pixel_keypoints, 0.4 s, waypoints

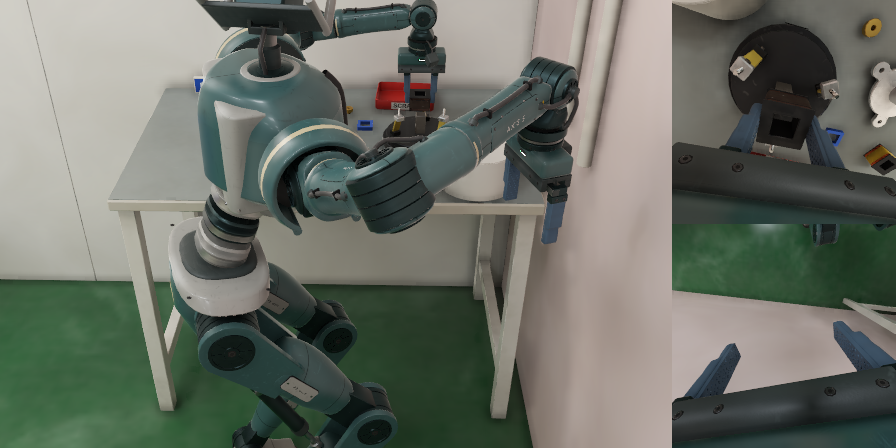R 288 -17 1172, 2 82 57, -29 -54 79, 110. L 204 -309 1916, 2 82 57, -100 -1 5, 49. Base. Camera 977, -2 -82 -57

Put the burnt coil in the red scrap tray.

R701376500 L563205516550275515574275515 B500500500
